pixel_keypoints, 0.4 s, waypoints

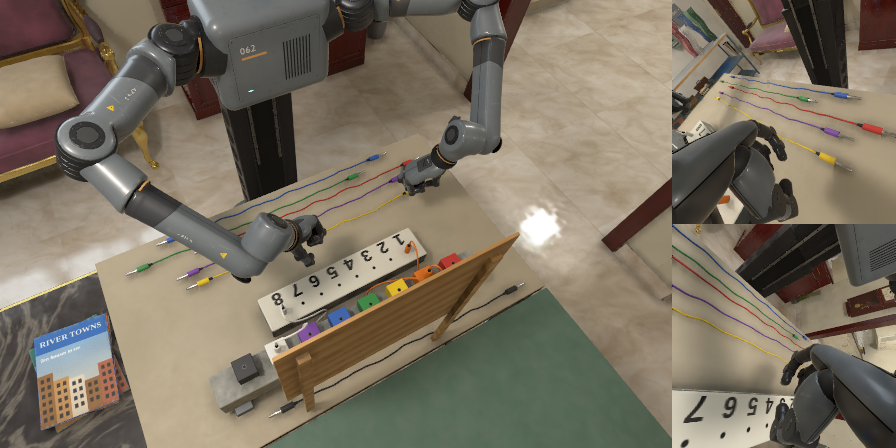R -51 63 1015, 42 61 67, 10 -77 63, 13, tips 17 26 108, 26 66 109, 6 44 75, -13 40 66. L 226 -99 1178, 22 50 84, 98 -14 -17, 13, tips 17 -26 108, 26 -67 109, 6 -44 75, -13 -41 67. Base. Camera 1896, 3 -52 -86

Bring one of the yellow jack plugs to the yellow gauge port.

R416498525425559528424539533t500500500i500501500m500500500r500501500 L569410529578443531567440535t500501500i500500500m500500499r500500499 B500500500
